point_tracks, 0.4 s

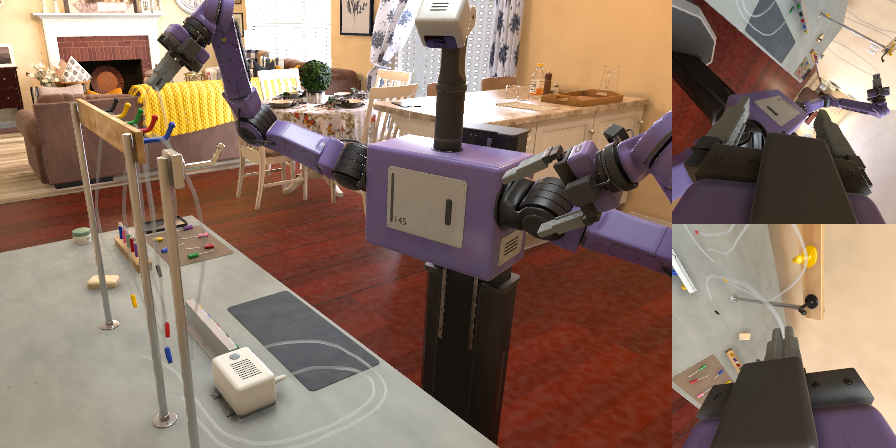R -380 -297 1174, -59 80 -13, -58 -53 -62, 5. L 303 -34 870, -63 32 71, -59 -79 -17, 94. Base. Camera 674, 0 -94 -35
0: (189.9, 39.0, 1.189)
1: (159.3, 86.1, 1.181)
2: (150.1, 78.1, 1.166)
10: (603.3, 172.1, 0.785)
11: (509.2, 172.0, 0.860)
12: (547.9, 229.8, 0.880)
base: (0.000, 0.000, 0.000)

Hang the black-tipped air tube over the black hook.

0: (164.2, 39.7, 1.160)
1: (131.8, 87.3, 1.151)
2: (123.7, 80.5, 1.138)
10: (603.4, 172.0, 0.785)
11: (509.3, 172.0, 0.860)
12: (548.0, 229.8, 0.880)
